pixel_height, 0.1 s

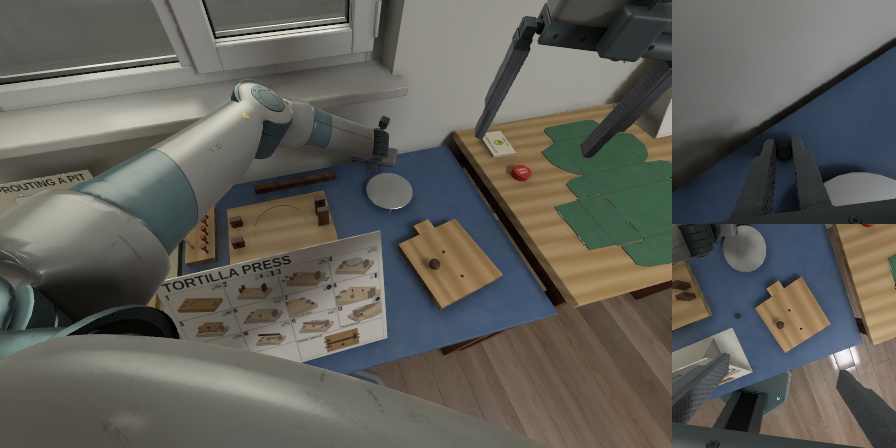R 271 264 312, 0 100 0, 96 0 -27, 128. L 130 722 711, 12 82 56, 98 0 -22, 19. Base. Head 16 57. Camera 740, 0 84 54, 100 0 0

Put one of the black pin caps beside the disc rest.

R535135476500500500500 L373163018500500500512 B500500500 E499500
